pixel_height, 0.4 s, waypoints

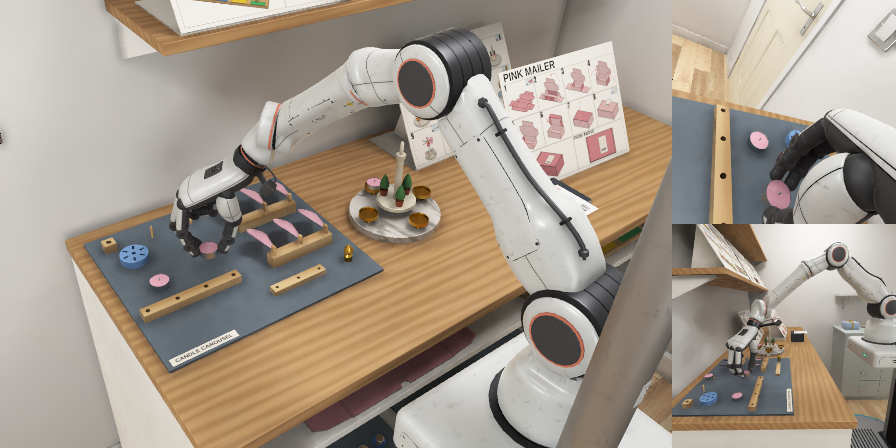R -222 828 1020, -4 100 0, -100 -4 -5, 30, tips 21 40 177, 34 92 179, 9 92 178, -14 58 85, -30 57 77. Base. Camera 898, 2 60 80, 100 -4 0

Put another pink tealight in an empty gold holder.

R242204117500509500485t501511497i499495499m500496499r499501494l500502496 B500500500
